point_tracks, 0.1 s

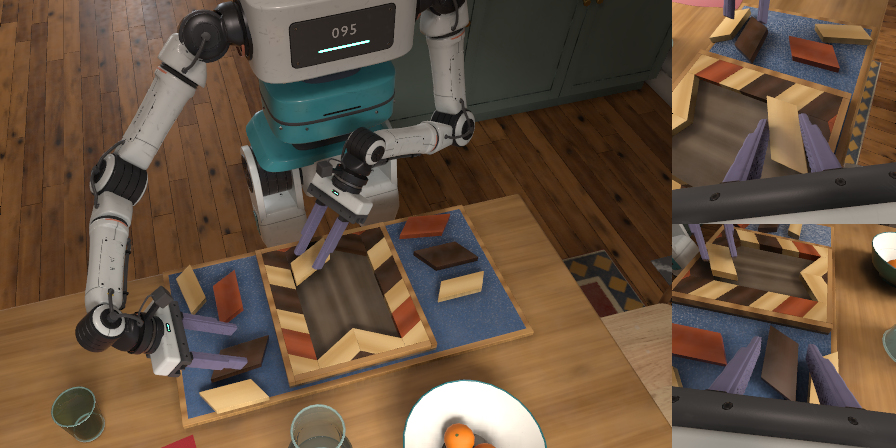R -191 227 1168, 71 24 67, 34 71 -62, 65. L -55 67 1307, -44 85 28, -72 -52 46, 43. Base. Camera 1105, -1 -65 -76
0: (176.1, 337.2, 1.088)
1: (227.1, 326.3, 1.194)
2: (238.2, 364.1, 1.142)
10: (334.1, 205.7, 1.274)
11: (298.3, 247.1, 1.322)
12: (319.4, 263.6, 1.293)
base: (0.000, 0.000, 0.000)

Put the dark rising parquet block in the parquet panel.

0: (180.6, 339.8, 1.098)
1: (230.7, 328.7, 1.204)
2: (241.8, 366.3, 1.152)
10: (334.1, 208.0, 1.277)
11: (300.1, 250.5, 1.323)
12: (317.8, 264.4, 1.299)
